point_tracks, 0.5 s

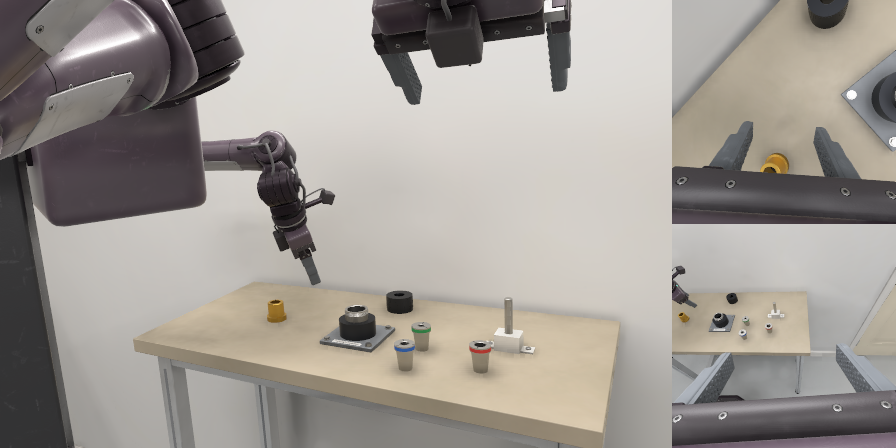R 123 -121 470, 38 39 84, 91 0 -42, 110. L -55 97 1196, 28 82 51, 28 44 -85, 65. Base. Camera 434, -7 -98 -19
0: (451.1, -29.4, 0.370)
1: (406.7, 87.5, 0.498)
2: (564.0, 71.0, 0.443)
10: (291.7, 222.8, 1.135)
11: (314.2, 278.9, 1.160)
12: (304.7, 258.6, 1.232)
base: (0.000, 0.000, 0.000)

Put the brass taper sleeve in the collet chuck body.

0: (449.8, -29.7, 0.370)
1: (405.8, 87.3, 0.497)
2: (563.0, 70.5, 0.443)
10: (293.2, 226.8, 1.134)
11: (299.5, 285.5, 1.165)
12: (301.0, 260.6, 1.235)
